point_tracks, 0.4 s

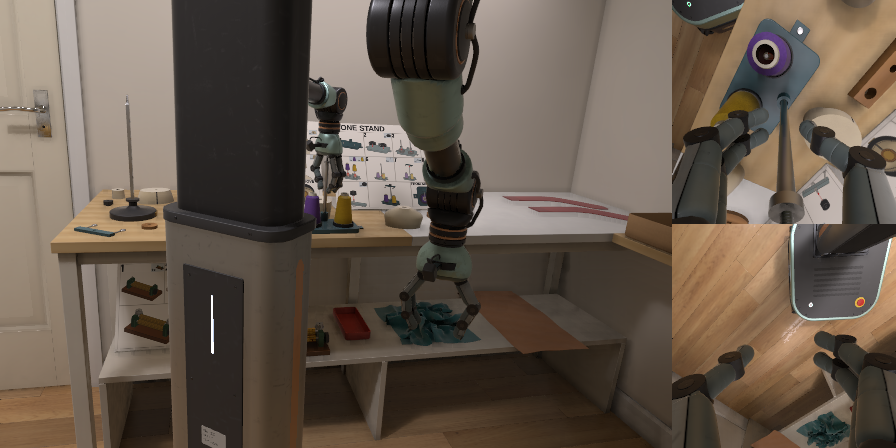R 171 171 853, -6 96 27, -89 -17 42, 59, tips 0 -39 145, 12 38 146, -12 38 146. L -27 -107 1400, -6 96 28, -68 -24 69, 30, tips 0 24 145, 12 -23 147, -12 -23 147. Base. Camera 1151, 6 -96 -27
0: (443.6, 256.7, 0.821)
1: (458.5, 329.0, 0.837)
2: (413.2, 317.1, 0.870)
3: (0.000, -0.039, 0.145)
4: (0.012, 0.038, 0.146)
5: (-0.012, 0.038, 0.146)
10: (327.6, 141.8, 1.366)
11: (319.4, 183.1, 1.417)
12: (331.4, 186.5, 1.383)
13: (0.000, 0.024, 0.145)
14: (0.012, -0.023, 0.147)
15: (-0.012, -0.023, 0.147)
base: (0.000, 0.000, 0.000)

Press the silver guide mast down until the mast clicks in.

0: (443.5, 256.2, 0.823)
1: (458.5, 328.4, 0.838)
2: (413.1, 316.5, 0.872)
10: (327.2, 138.0, 1.363)
11: (319.9, 179.9, 1.409)
12: (329.6, 182.5, 1.382)
13: (0.000, 0.020, 0.144)
14: (0.012, -0.020, 0.146)
15: (-0.012, -0.019, 0.146)
